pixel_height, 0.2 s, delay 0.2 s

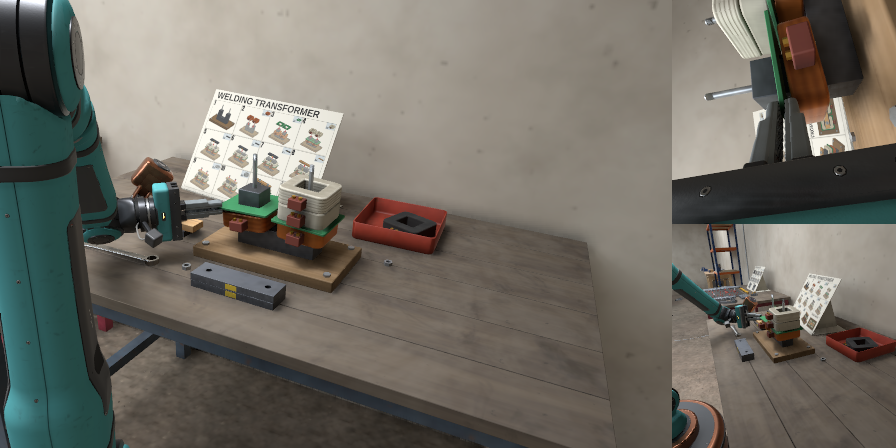R -218 410 1008, 92 -3 39, 3 100 -1, 5. Camera 520, 3 39 92, 100 -8 0

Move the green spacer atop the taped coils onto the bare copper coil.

R215208104499500499495
